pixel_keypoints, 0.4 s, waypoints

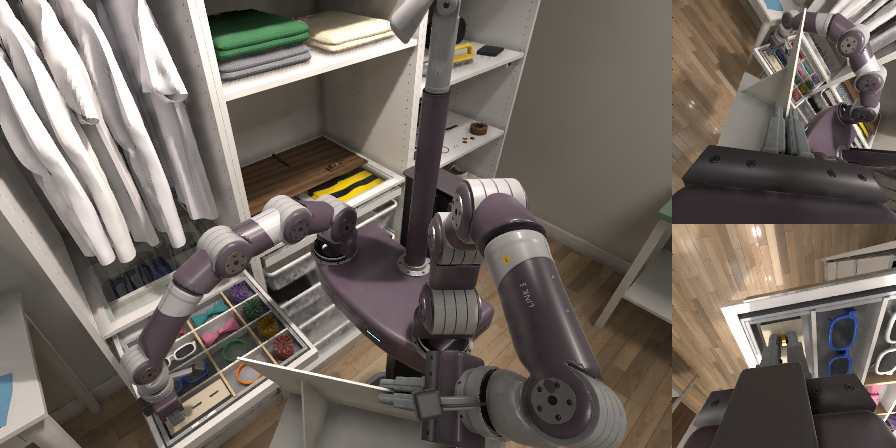R -379 452 921, 4 77 63, -63 -47 61, 14. L 75 222 514, -61 26 75, 16 -88 44, 7. Base. Camera 959, -4 -78 -63

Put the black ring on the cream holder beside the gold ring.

R337687520354737518350721519 L635760499556737496555761502 B500500500
